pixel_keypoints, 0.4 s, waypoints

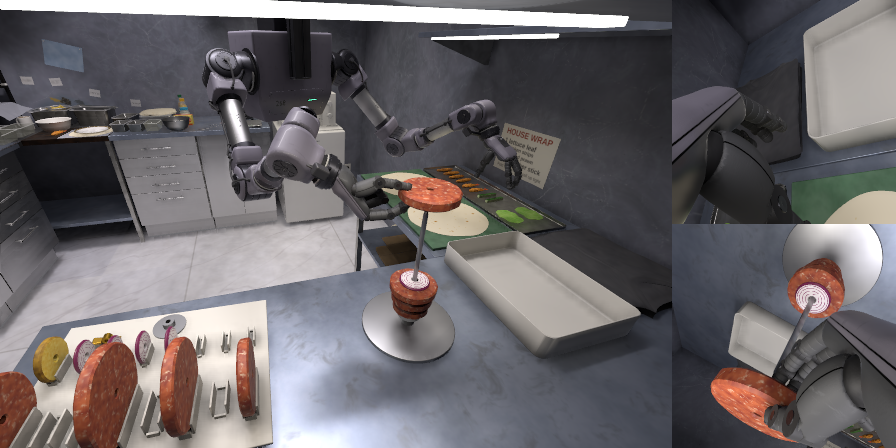R 129 -55 585, 99 -15 -1, 14 85 50, 14, tips 15 33 124, 22 62 125, 5 62 126, -12 43 56, -28 40 51. L 522 -146 1034, -1 87 50, -63 -39 67, 96, tips 15 12 123, 26 -105 124, 5 -106 125, -16 -106 122, -40 -102 103. Base. Camera 590, 1 -87 -50

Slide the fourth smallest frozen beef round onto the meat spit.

R503546594560526602561539588t505534484i499483493m500482491r500499501l500500500 L666379500
